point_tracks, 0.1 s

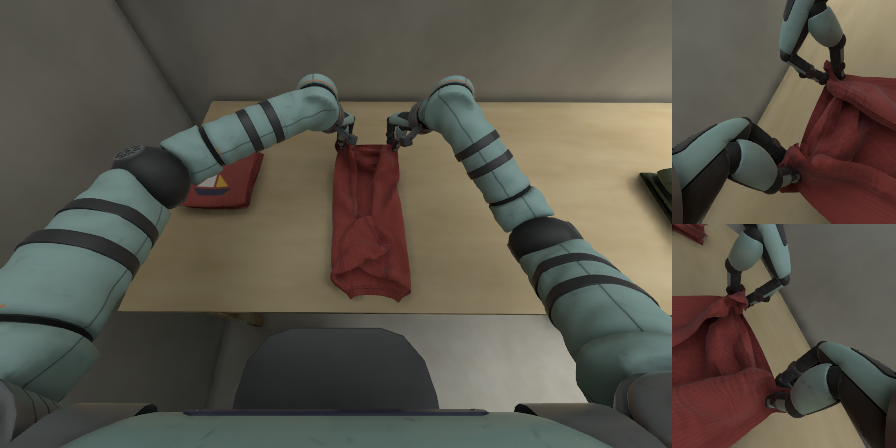R 150 -212 598, 0 43 90, -45 -81 38, 1, tips 13 29 105, 18 42 106, 4 42 105. L 22 -214 599, 1 43 90, -46 80 -38, 0, tips 12 -31 104, 18 -41 105, 4 -41 104. Base. Head 0 50. Camera 496, 0 -49 -87
0: (403.5, 102.6, 0.489)
1: (393.5, 146.3, 0.594)
2: (389.2, 141.1, 0.602)
3: (0.013, 0.029, 0.105)
4: (0.018, 0.042, 0.106)
5: (0.004, 0.042, 0.105)
10: (344.6, 101.9, 0.491)
11: (341.4, 145.6, 0.595)
12: (344.8, 140.7, 0.603)
13: (0.012, -0.031, 0.104)
14: (0.018, -0.041, 0.105)
15: (0.004, -0.041, 0.104)
base: (0.000, 0.000, 0.000)
head: (0.000, 0.874)

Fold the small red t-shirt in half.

0: (407.5, 97.2, 0.462)
1: (395.9, 142.8, 0.569)
2: (391.7, 137.4, 0.576)
3: (0.018, 0.066, 0.084)
4: (0.015, 0.019, 0.092)
5: (0.004, 0.031, 0.098)
10: (344.7, 96.3, 0.464)
11: (341.3, 142.1, 0.570)
12: (344.8, 136.7, 0.577)
13: (0.018, -0.065, 0.084)
14: (0.015, -0.018, 0.091)
15: (0.004, -0.030, 0.099)
